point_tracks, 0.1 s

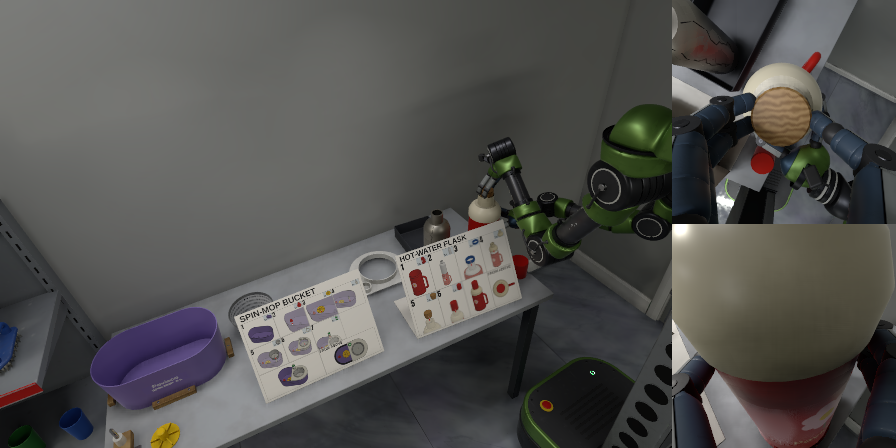R 595 -12 1649, -87 9 49, 34 -61 72, 108, tips 0 -62 146, 12 63 147, -12 63 147. L 573 -129 1565, -10 65 76, 73 -47 50, 44, tips 0 29 144, 12 -32 146, -12 -31 146. Base. Camera 1205, -14 -79 -60
0: (517.2, 217.3, 1.590)
1: (483.2, 230.0, 1.603)
2: (485.9, 210.7, 1.695)
3: (0.000, -0.062, 0.146)
4: (0.012, 0.063, 0.147)
5: (-0.012, 0.063, 0.147)
10: (499.4, 165.0, 1.474)
11: (491.2, 185.2, 1.581)
12: (481.9, 192.5, 1.549)
13: (0.000, 0.029, 0.144)
14: (0.012, -0.032, 0.146)
15: (-0.012, -0.031, 0.146)
base: (0.000, 0.000, 0.000)

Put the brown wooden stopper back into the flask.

0: (517.3, 217.2, 1.590)
1: (483.4, 228.8, 1.608)
2: (485.8, 211.7, 1.689)
3: (0.000, -0.022, 0.146)
4: (0.012, 0.034, 0.149)
5: (-0.012, 0.031, 0.148)
10: (499.4, 165.1, 1.475)
11: (491.3, 185.2, 1.582)
12: (481.8, 192.9, 1.548)
13: (0.000, 0.031, 0.144)
14: (0.012, -0.035, 0.146)
15: (-0.012, -0.034, 0.146)
